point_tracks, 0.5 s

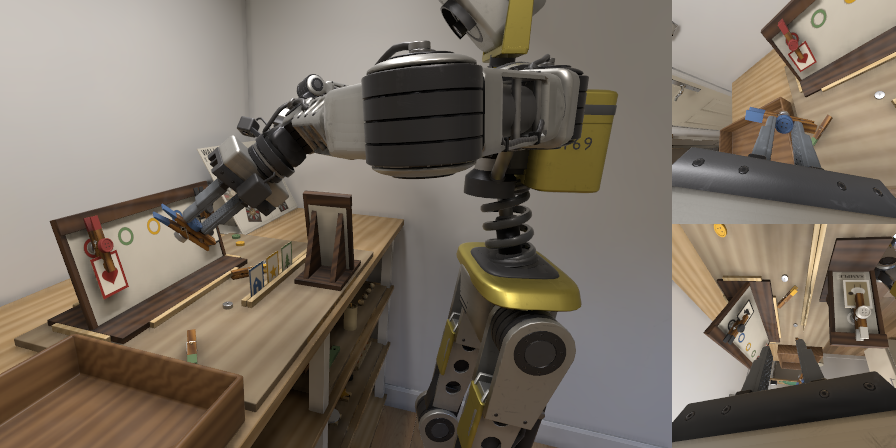R -129 -164 1032, -31 90 -30, 95 29 -11, 34. L -197 -7 610, -78 61 15, 53 50 69, 23. Base. Camera 406, 2 -96 -27
0: (299.0, 116.1, 1.068)
1: (272.5, 153.3, 1.035)
2: (293.1, 159.3, 1.029)
10: (261.4, 165.7, 0.592)
11: (210.3, 225.5, 0.624)
12: (187.9, 210.2, 0.595)
base: (0.000, 0.000, 0.000)

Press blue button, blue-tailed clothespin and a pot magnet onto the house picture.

0: (284.2, 109.1, 0.956)
1: (262.3, 158.2, 0.952)
2: (284.8, 161.8, 0.943)
10: (291.0, 187.9, 0.652)
11: (230.0, 219.6, 0.688)
12: (223.0, 210.3, 0.678)
